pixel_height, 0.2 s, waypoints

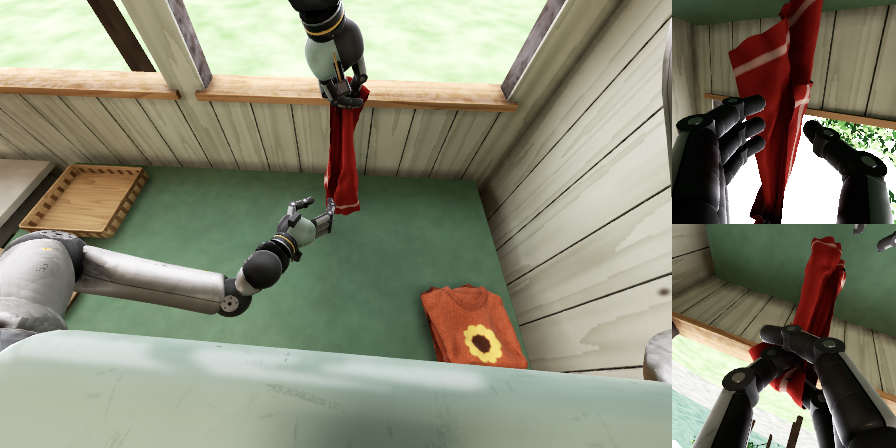R 28 291 482, 28 90 33, -92 35 -17, 0, tips 0 8 139, 23 -11 140, 0 18 151, -23 -12 140. L -44 547 405, 44 24 86, -89 0 46, 37, tips 0 28 145, 23 -26 147, 0 -26 147, -23 -26 147. Base. Head 5 57. Camera 802, 0 84 54, 100 0 0

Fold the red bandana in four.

R349094511t500512491i500500500m500469486r500499499 L319201251501497499500t500500500i500500500m500499500r500500500 B500500500 E500499
